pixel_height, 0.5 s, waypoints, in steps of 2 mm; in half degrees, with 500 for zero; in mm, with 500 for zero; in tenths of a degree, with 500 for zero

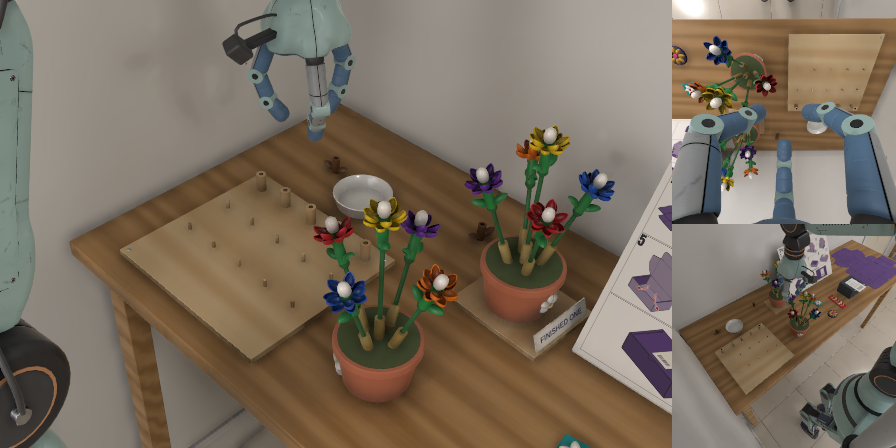R -22 522 816, 2 100 2, -25 -2 97, 44, tips 0 -30 147, 26 15 147, -26 15 147. Base. Camera 1658, 1 64 77, 100 -2 0

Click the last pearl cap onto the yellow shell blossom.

R303118562500500501499t500500500i500500500m500500500 B500500500
